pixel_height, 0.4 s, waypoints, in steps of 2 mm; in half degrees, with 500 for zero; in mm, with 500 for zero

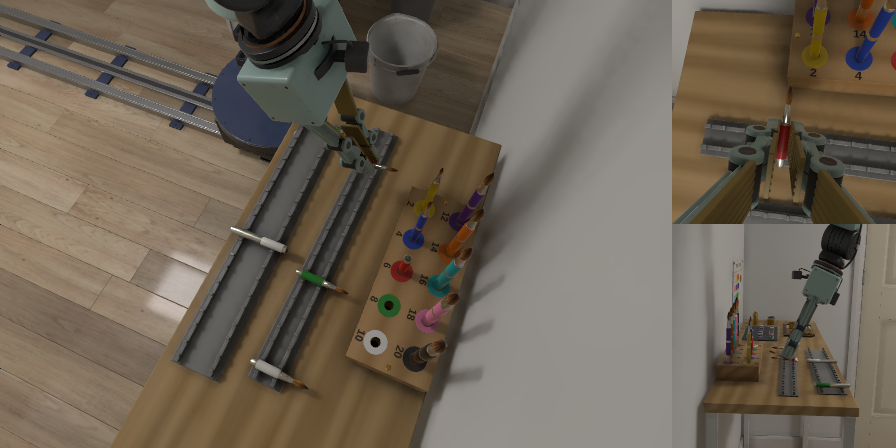R 39 533 342, 41 91 -5, -40 13 -91, 10. Camera 1427, -1 92 39, 100 1 0

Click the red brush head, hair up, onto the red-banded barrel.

R356194471478506449490
